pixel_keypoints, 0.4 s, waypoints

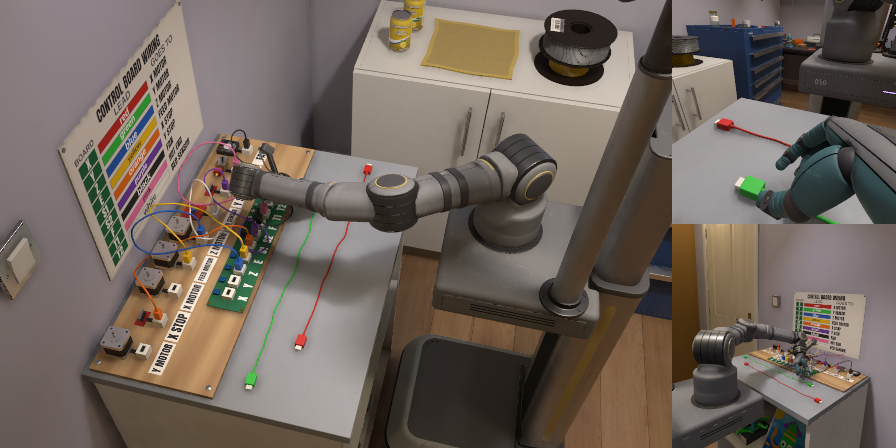R -40 -73 1508, 17 2 99, 97 18 -17, 15, tips 13 20 104, 13 59 105, 5 37 62. Base. Camera 1960, 0 -68 -74

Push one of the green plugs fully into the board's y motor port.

R473444516478449514490452515t500500500i499501500m500500500 B500500500
